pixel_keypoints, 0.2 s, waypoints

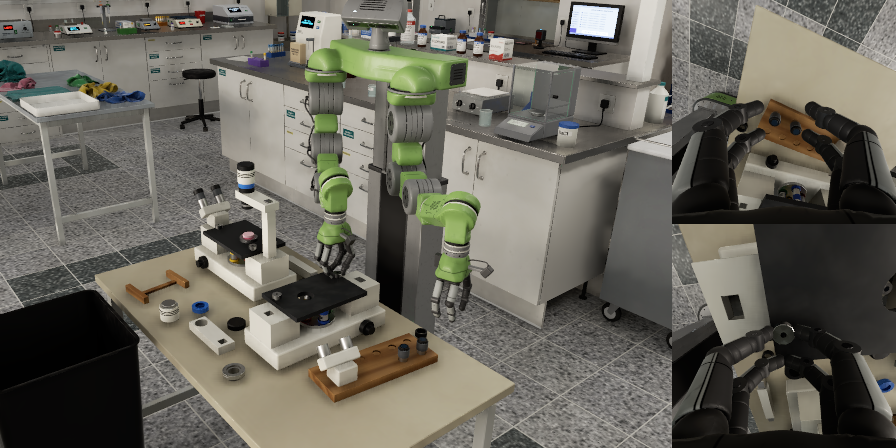R -6 128 1801, -2 92 39, -83 20 -51, 18, tips 18 -17 147, 18 17 146, -18 6 142, -18 -6 142. L 274 203 1552, -2 92 39, -53 32 -78, 45, tips 19 31 146, 18 -30 147, -18 -31 146, -18 30 147. Base. Camera 976, 2 -92 -39

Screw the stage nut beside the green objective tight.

R496509496500563501491572492t500499500i500501500m500501500r500499500 L617558500607632502616617498t500500500i500500500m500500500r500500500 B500500500
